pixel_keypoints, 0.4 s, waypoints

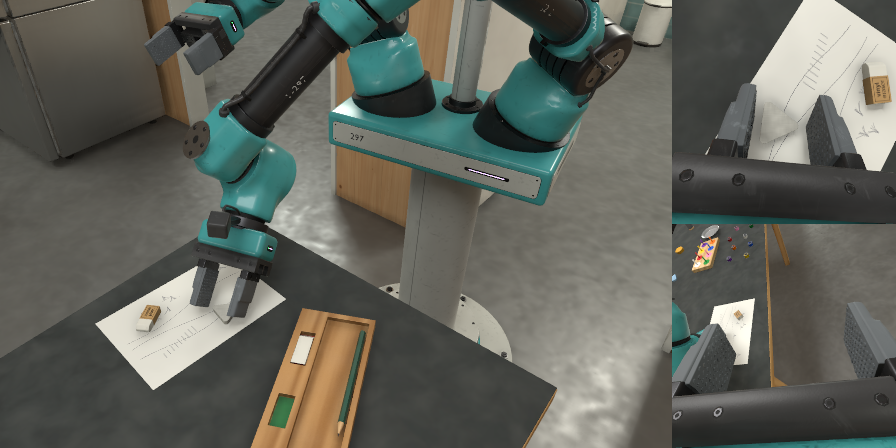R -245 -258 823, -59 71 -39, -75 -31 58, 94. L -155 105 719, -26 96 -13, -93 -22 28, 45. Camera 549, 0 -79 -61

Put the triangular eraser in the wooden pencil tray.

L410488500365606499403624501
